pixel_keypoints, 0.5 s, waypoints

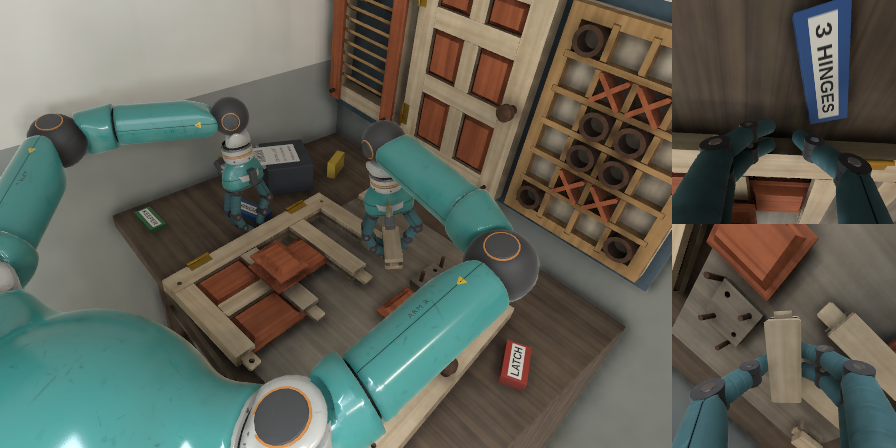R 110 39 994, 13 74 65, -99 10 9, 26, tips 0 -21 144, 12 22 146, -12 22 146. L -177 -6 1083, 10 85 52, 69 -44 58, 18, tips 0 18 146, 12 -17 147, -12 -17 147. Base. Camera 742, 6 -76 -65

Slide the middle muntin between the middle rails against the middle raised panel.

R521496438533580424519572439t500523490i500481493m500481493 L406419500424488502409502499t500500500i500500500 B500500500
